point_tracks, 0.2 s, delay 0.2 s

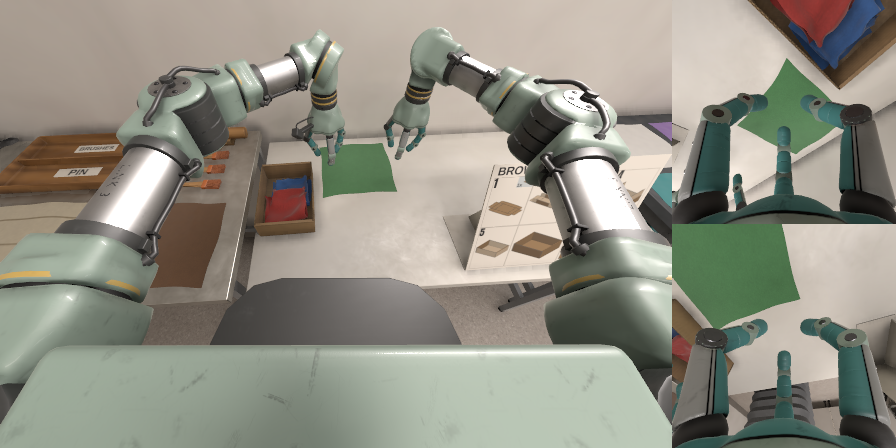R 189 -225 665, -3 52 85, 69 63 -36, 44, tips 0 -30 146, 26 15 147, -26 15 147. L -23 -204 650, 2 52 86, -96 -22 16, 44, tips 0 30 147, 26 -15 147, -26 -15 147. Base. Head 0 57. Camera 1422, -1 -54 -84
0: (411.6, 108.5, 0.563)
1: (390.3, 142.0, 0.677)
2: (407.3, 152.8, 0.654)
3: (0.000, -0.030, 0.146)
4: (0.026, 0.015, 0.147)
5: (-0.026, 0.015, 0.147)
10: (324.4, 114.0, 0.547)
11: (316.7, 150.8, 0.655)
12: (337.6, 154.6, 0.645)
13: (0.000, 0.030, 0.147)
14: (0.026, -0.015, 0.147)
15: (-0.026, -0.015, 0.147)
base: (0.000, 0.000, 0.000)
head: (-0.002, 0.994)

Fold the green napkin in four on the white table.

0: (405.3, 107.4, 0.559)
1: (385.4, 141.3, 0.673)
2: (402.5, 152.0, 0.649)
10: (317.4, 114.1, 0.546)
11: (311.5, 150.9, 0.655)
12: (332.3, 154.4, 0.644)
13: (0.000, 0.030, 0.146)
base: (0.000, -0.005, -0.005)
